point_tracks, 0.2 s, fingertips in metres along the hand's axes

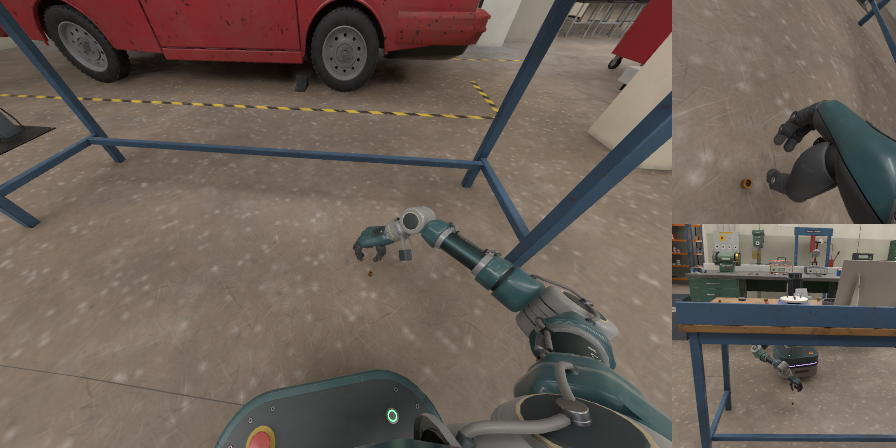R 107 110 736, 0 67 74, -96 -20 18, 29, tips 15 25 124, 24 69 125, 7 68 125, -10 40 66, -21 39 59. Base. Head -9 48. Camera 749, 0 -67 -74
0: (372.1, 233.2, 0.647)
1: (375.0, 258.0, 0.732)
2: (360.3, 254.7, 0.741)
3 thumb: (0.015, 0.025, 0.124)
4 index: (0.024, 0.069, 0.125)
5 middle: (0.007, 0.068, 0.125)
6 ring: (-0.010, 0.040, 0.066)
7 little: (-0.021, 0.039, 0.059)
base: (0.000, 0.000, 0.000)
head: (-0.165, 0.837)

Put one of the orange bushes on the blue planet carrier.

0: (376.8, 237.0, 0.686)
1: (379.0, 259.9, 0.772)
2: (364.8, 257.1, 0.779)
7 little: (-0.021, 0.039, 0.060)
